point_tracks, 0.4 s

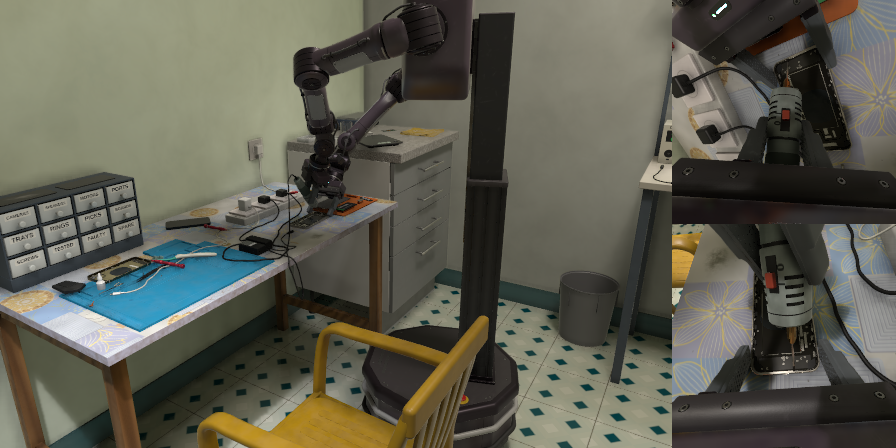R -57 -44 1905, -34 88 -34, -86 -15 49, 76. L -94 -95 1845, -28 78 56, 46 62 -63, 34. Base. Camera 603, -2 -94 -33
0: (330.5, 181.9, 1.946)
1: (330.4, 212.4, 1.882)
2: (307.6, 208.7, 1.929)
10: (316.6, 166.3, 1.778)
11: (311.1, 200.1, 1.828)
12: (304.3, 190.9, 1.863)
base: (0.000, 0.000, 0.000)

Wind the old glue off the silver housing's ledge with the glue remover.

0: (330.4, 182.1, 1.945)
1: (329.4, 212.4, 1.882)
2: (308.3, 209.0, 1.925)
10: (314.5, 166.2, 1.784)
11: (306.8, 197.0, 1.845)
12: (304.4, 193.6, 1.857)
